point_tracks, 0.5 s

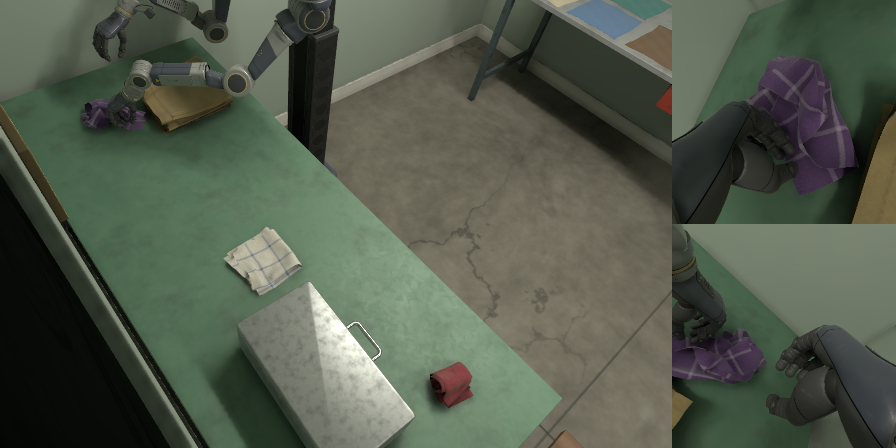R -759 -576 1656, -23 69 68, -61 44 -66, 30, tips 15 24 125, 21 69 125, 4 69 126, -13 70 122, -28 72 109. L -721 -360 1680, -3 59 81, 100 6 -1, 8, tips 15 -35 124, 21 -58 125, 4 -59 125, -13 -59 121, -27 -60 109. Base. Camera 2041, 10 -59 -80
0: (110.0, 20.2, 1.574)
1: (119.6, 53.0, 1.672)
2: (106.2, 56.2, 1.640)
3: (0.015, 0.024, 0.125)
4: (0.021, 0.069, 0.125)
5: (0.004, 0.069, 0.126)
6: (-0.013, 0.070, 0.122)
7: (-0.028, 0.072, 0.109)
10: (115.5, 91.0, 1.583)
11: (131.2, 119.3, 1.680)
12: (123.1, 118.8, 1.680)
13: (0.015, -0.035, 0.124)
14: (0.021, -0.058, 0.125)
15: (0.004, -0.059, 0.125)
16: (-0.013, -0.059, 0.121)
17: (-0.027, -0.060, 0.109)
base: (0.000, 0.000, 0.000)

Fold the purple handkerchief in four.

0: (110.0, 20.3, 1.574)
1: (119.6, 53.1, 1.672)
2: (106.3, 56.2, 1.640)
7: (-0.027, 0.072, 0.109)
10: (117.8, 92.8, 1.590)
11: (137.4, 120.9, 1.687)
12: (122.9, 120.4, 1.688)
13: (0.015, -0.023, 0.124)
14: (0.021, -0.070, 0.126)
15: (0.004, -0.070, 0.126)
16: (-0.012, -0.070, 0.121)
17: (-0.027, -0.071, 0.109)
